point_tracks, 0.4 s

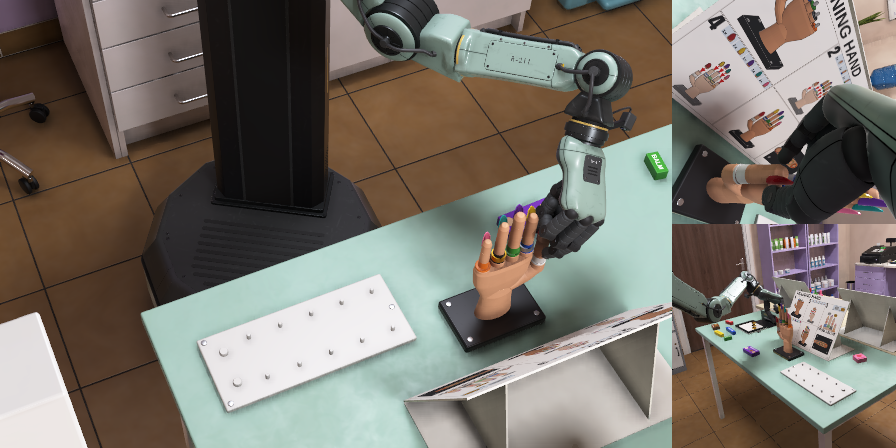R 324 20 1732, -50 61 62, 21 77 -59, 15, tips 20 32 148, 20 81 150, 8 52 89, -13 48 79. Base. Camera 1562, 1 -61 -79
0: (594.0, 187.1, 1.658)
1: (540.5, 227.1, 1.742)
2: (548.0, 245.0, 1.721)
3: (0.020, 0.032, 0.148)
4: (0.020, 0.081, 0.150)
5: (0.008, 0.052, 0.089)
6: (-0.013, 0.048, 0.079)
base: (0.000, 0.000, 0.000)

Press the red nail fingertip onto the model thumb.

0: (606.7, 170.8, 1.635)
1: (553.7, 212.4, 1.722)
2: (561.5, 230.4, 1.701)
3: (0.020, 0.031, 0.149)
5: (0.008, 0.052, 0.090)
